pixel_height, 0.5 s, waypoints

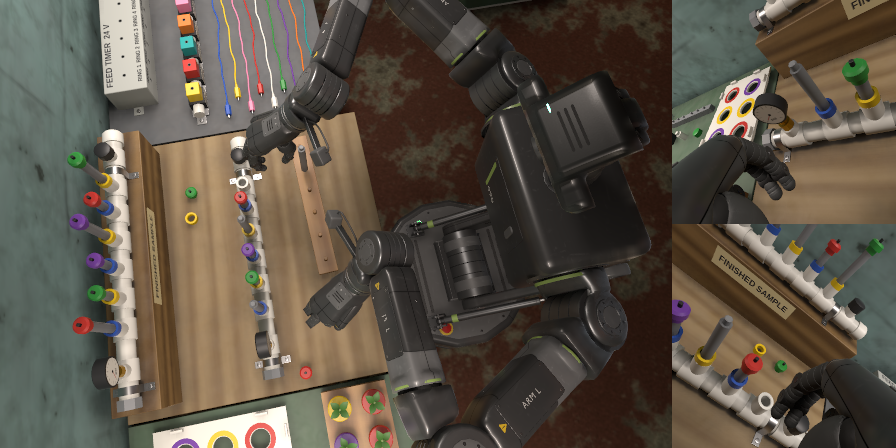R -122 827 369, 0 100 0, -98 0 -18, 31, tips 15 24 124, 24 70 125, 6 70 125, -10 40 66, -22 39 59. L -10 879 93, 0 100 0, 75 0 66, 40, tips 15 -19 124, 24 -74 125, 6 -75 126, -10 -40 66, -21 -39 59. Base. Camera 991, 0 96 28, 100 0 0

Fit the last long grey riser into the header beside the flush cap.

R300142145500500499500t500500500i500499500m500500500r500500500l500500500 L328302111500500500501t500500500i500500500m500500500r500500500l500500500 B500500500
